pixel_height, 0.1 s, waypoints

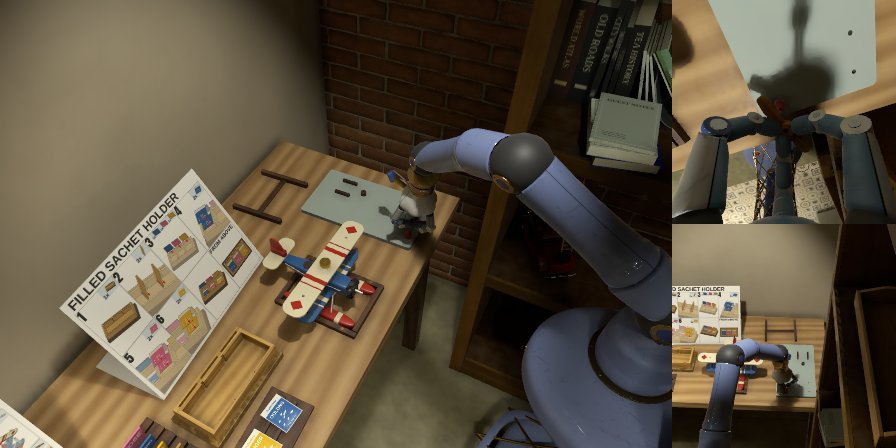R 151 1008 910, -4 99 14, 97 1 23, 11, tips 0 -13 132, 15 9 132, -9 5 132. Base. Camera 1075, -3 74 67, 100 5 0

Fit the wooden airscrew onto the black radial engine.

R408234073528476507489t500502499i495496497m501500499 B501501500
